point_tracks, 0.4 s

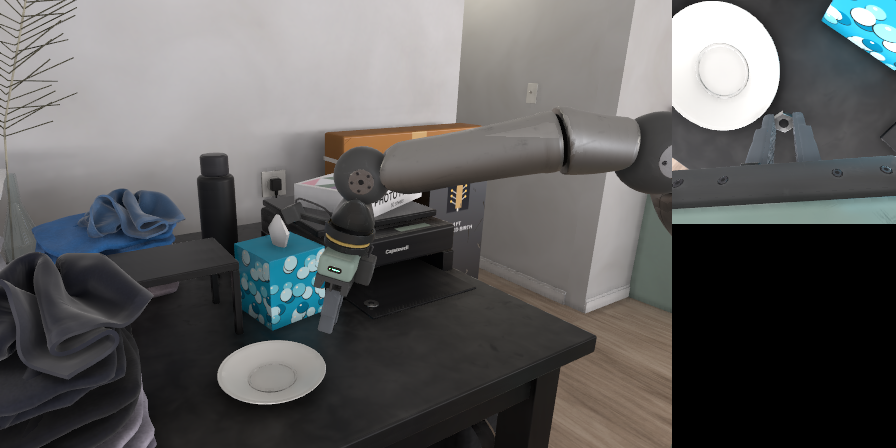R -11 141 718, -21 92 34, 23 -29 93, 18. Camera 414, 0 -95 -30
0: (345.2, 245.1, 0.677)
1: (324.6, 324.5, 0.700)
2: (330.9, 312.5, 0.735)

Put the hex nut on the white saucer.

0: (306.6, 267.3, 0.633)
1: (286.4, 349.5, 0.659)
2: (288.2, 341.7, 0.678)
